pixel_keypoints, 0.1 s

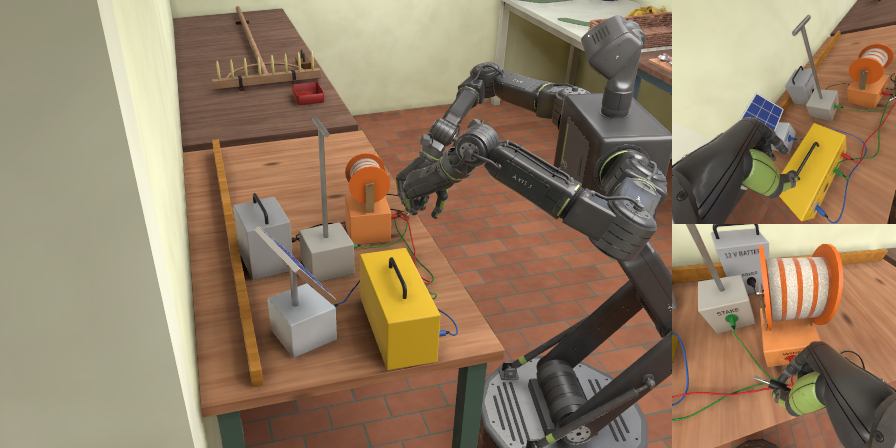R 217 -57 1899, 7 100 1, -88 6 47, 1, tips 16 35 124, 16 58 125, 7 45 63, -10 43 56, -22 42 51. L 187 -27 1397, 10 75 66, 94 15 -31, 16, tips 15 -25 124, 15 -69 126, 7 -43 74, -10 -41 66, -21 -39 59. Base. Camera 1891, -3 -85 -53

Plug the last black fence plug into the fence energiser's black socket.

R572407499576469500572470498t501508497i501491497m500500500r500499500l500500500 L588412499594481500581479498t500499500i500500500m500500500r500500499l500500500 B488553502
